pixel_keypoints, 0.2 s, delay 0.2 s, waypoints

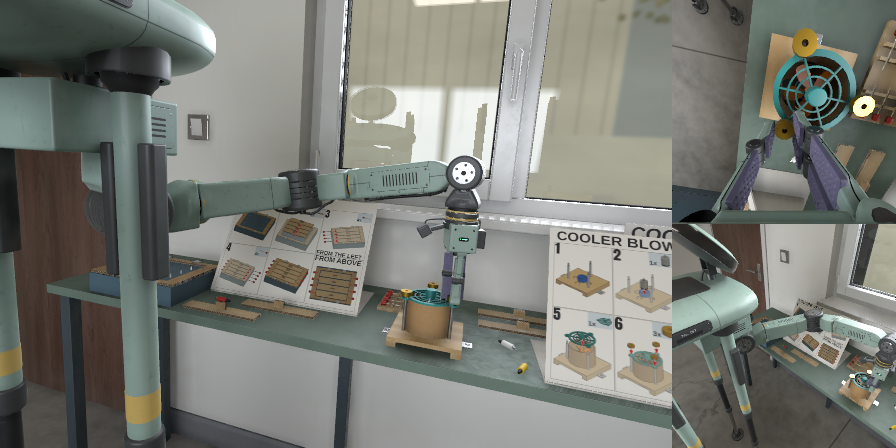R 242 142 823, -5 99 16, 12 -15 98, 22. Base. Camera 1114, 6 -99 -16

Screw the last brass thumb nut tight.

R622517502617605509615599496 B500500500
